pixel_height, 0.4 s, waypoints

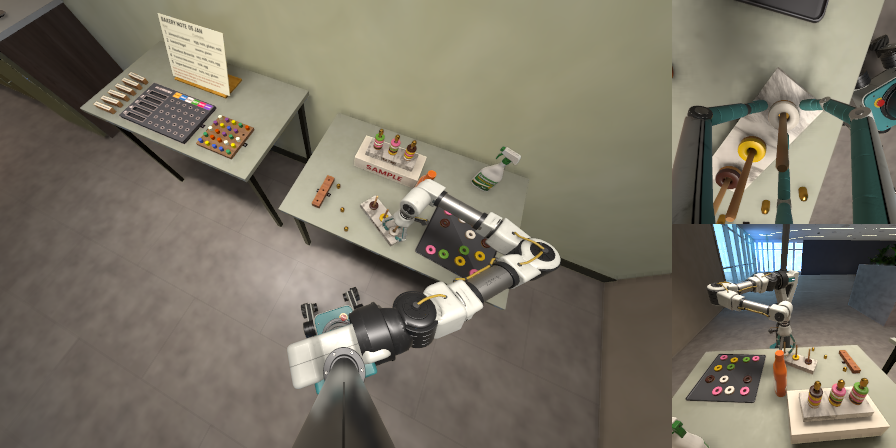R 268 987 353, 0 100 0, -75 0 -66, 51, tips 0 -32 199, 28 15 200, -28 16 199. Base. Camera 1038, 0 93 37, 100 1 0

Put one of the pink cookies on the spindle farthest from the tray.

R403222167500498499506t500497501i503502500m498501500 B500500500
